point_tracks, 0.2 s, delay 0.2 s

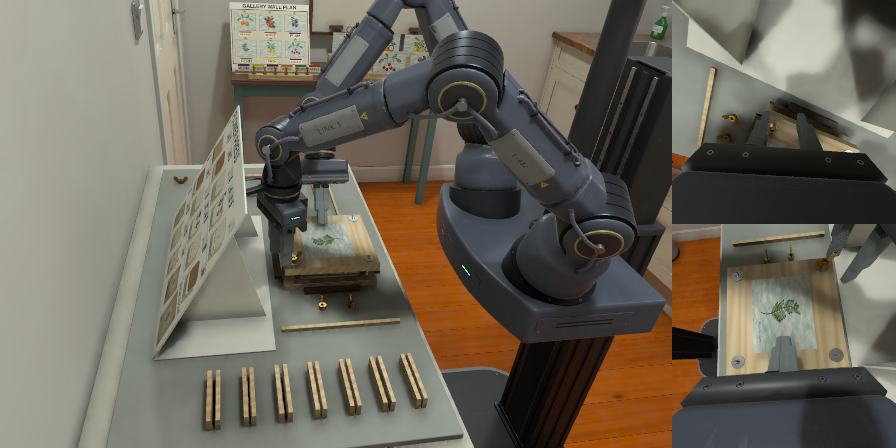R -29 -12 1098, 5 100 -3, -98 4 -18, 0. L -102 52 981, -6 84 53, -50 -49 71, 36. Base. Camera 656, 7 -84 -53
0: (318.6, 159.6, 1.102)
1: (325.9, 217.2, 1.100)
2: (316.4, 217.6, 1.096)
10: (280.3, 194.6, 0.917)
11: (273.4, 243.4, 1.001)
12: (286.3, 259.5, 0.961)
base: (0.000, 0.000, 0.000)

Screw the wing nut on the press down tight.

0: (318.5, 162.1, 1.104)
1: (325.9, 219.6, 1.103)
2: (316.3, 220.0, 1.099)
10: (291.9, 193.6, 0.910)
11: (283.9, 242.8, 0.994)
12: (297.2, 259.0, 0.954)
